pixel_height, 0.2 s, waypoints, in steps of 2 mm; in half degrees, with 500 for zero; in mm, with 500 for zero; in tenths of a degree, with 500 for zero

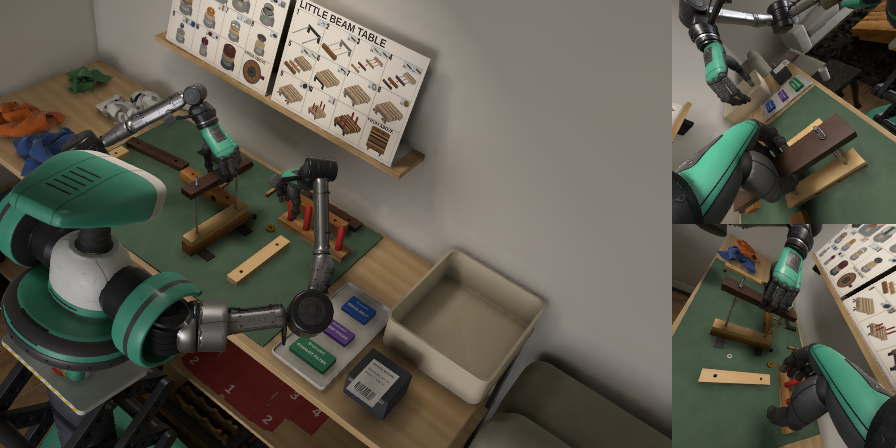R 36 1141 1306, 0 100 0, -43 0 90, 52, tips 15 13 124, 21 80 125, 4 80 125, -13 81 122, -27 83 110. L -161 1172 1436, 0 100 -1, -76 0 65, 32, tips 15 -23 124, 21 -70 125, 5 -71 124, -13 -71 122, -27 -69 109. Base. Camera 2232, 9 67 74, 99 -14 0

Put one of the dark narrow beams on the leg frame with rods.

R288205545500500500501t500501500i500500500r500500500l500500500 L215182517500500500485t502471491i500516496m500508498r500504499l500500500 B500500500
